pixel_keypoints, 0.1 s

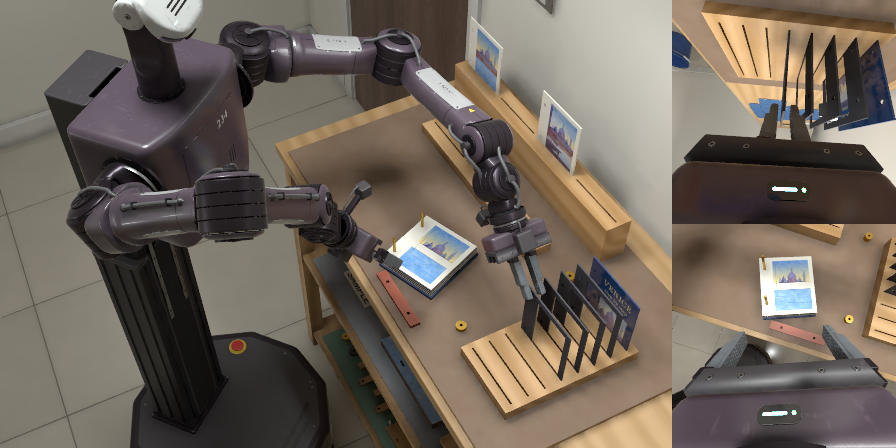R 71 48 1760, 49 27 83, 72 42 -56, 110. L 357 120 1656, 34 94 9, 91 -35 24, 16. Base. Camera 1498, -6 -67 -74

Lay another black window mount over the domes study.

R506511500511513500561557500 L673509502703596502686607502 B500500500
